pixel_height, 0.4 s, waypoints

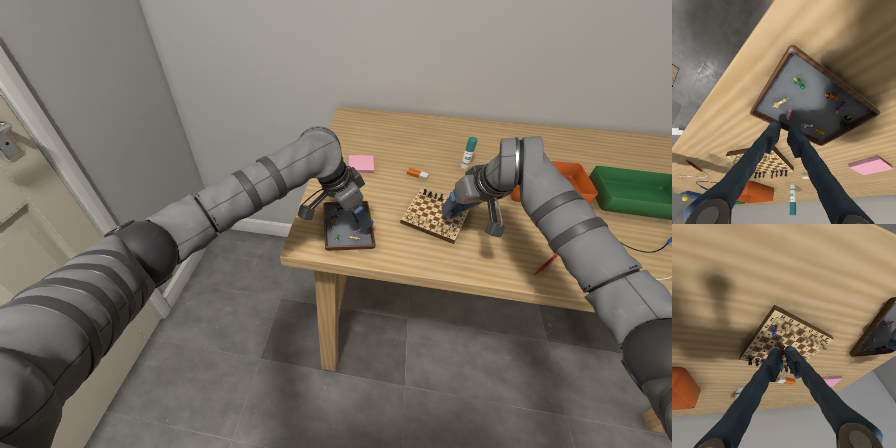R 273 562 598, -15 88 46, -97 -5 -22, 4. L 65 582 586, 39 90 20, -45 0 89, 12. Camera 629, 0 71 70, 100 0 0

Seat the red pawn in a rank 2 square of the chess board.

R449212058500501499501 L362219041498502505500
